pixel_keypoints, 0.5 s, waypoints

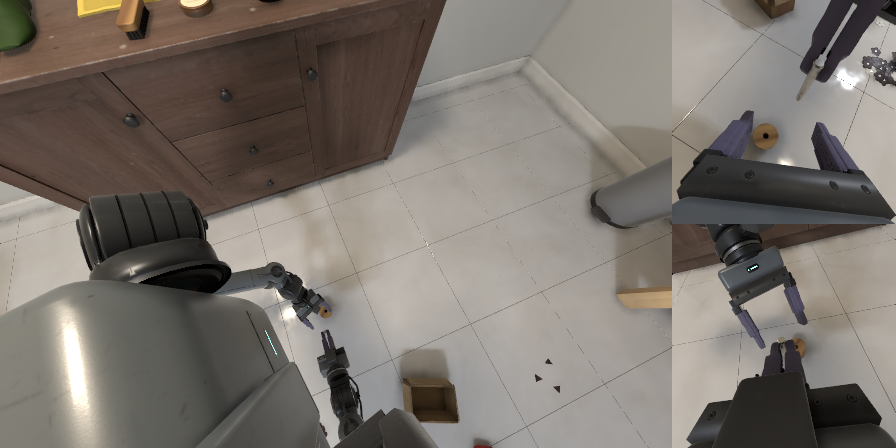R -36 408 821, -29 -51 81, 94 -33 13, 8. L -65 367 887, 44 72 54, -73 63 -25, 82. Base. Camera 1125, 0 -36 -93

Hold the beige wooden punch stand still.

R498717498487668499491665497 L466614499472653498491624499 B529524505
